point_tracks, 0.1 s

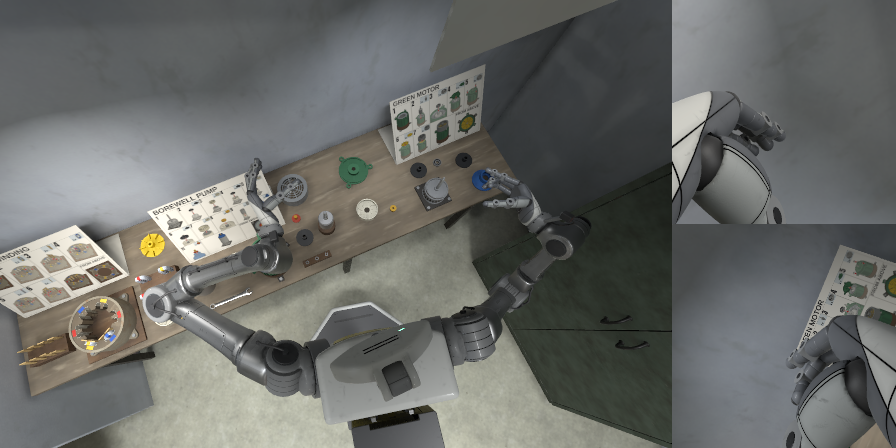R 427 -104 986, -96 -28 5, 26 -78 57, 83, tips 9 -10 133, 20 111 135, 6 67 121, -12 76 127. L -163 -138 962, 46 -87 17, 89 44 -15, 104, tips 9 10 133, 25 -112 135, 7 -113 135, -11 -113 131. Base. Camera 1436, -1 -28 -96
0: (530.9, 197.5, 0.980)
1: (488.3, 199.4, 0.956)
2: (488.5, 172.7, 1.015)
3: (0.009, -0.010, 0.133)
4: (0.020, 0.111, 0.135)
5: (0.006, 0.067, 0.121)
6: (-0.012, 0.076, 0.127)
10: (252.9, 210.3, 0.941)
11: (294.9, 181.7, 0.952)
12: (255.7, 162.7, 0.971)
13: (0.009, 0.010, 0.133)
14: (0.025, -0.112, 0.135)
15: (0.007, -0.113, 0.135)
16: (-0.011, -0.113, 0.131)
base: (0.000, 0.000, 0.000)

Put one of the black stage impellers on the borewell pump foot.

0: (531.0, 197.5, 0.980)
1: (488.4, 197.8, 0.959)
2: (488.6, 174.1, 1.012)
4: (0.017, 0.112, 0.134)
5: (0.007, 0.047, 0.083)
6: (-0.011, 0.043, 0.076)
10: (252.9, 210.3, 0.940)
11: (294.9, 181.8, 0.952)
12: (255.7, 162.7, 0.971)
